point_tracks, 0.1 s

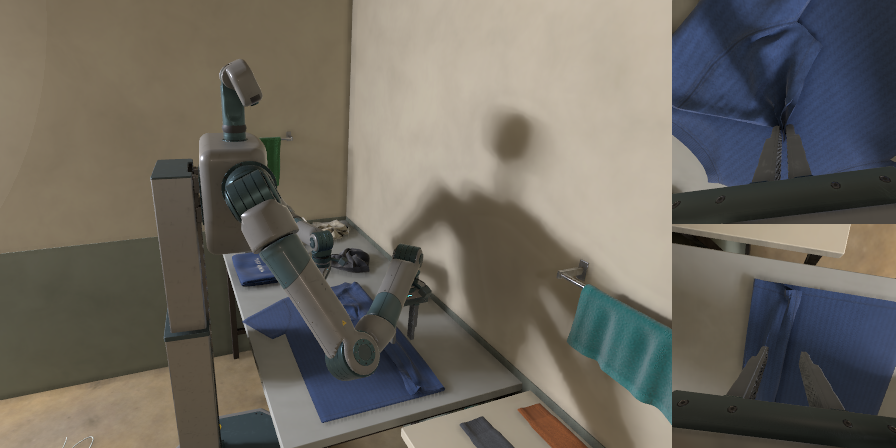R 195 335 1308, -1 93 36, -94 11 -33, 50. L -56 301 1652, -2 93 37, -21 35 -91, 9. Base. Camera 900, 2 -93 -36
0: (403.3, 300.3, 1.265)
1: (410.9, 333.1, 1.320)
2: (389.9, 337.7, 1.297)
10: (320.4, 274.6, 1.608)
11: (319.1, 305.0, 1.638)
12: (321.0, 301.0, 1.665)
base: (0.000, 0.000, 0.000)

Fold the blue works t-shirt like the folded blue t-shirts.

0: (402.8, 302.0, 1.258)
1: (410.0, 335.1, 1.312)
2: (389.8, 339.5, 1.290)
10: (320.4, 274.3, 1.607)
11: (318.8, 305.3, 1.634)
12: (321.2, 299.9, 1.669)
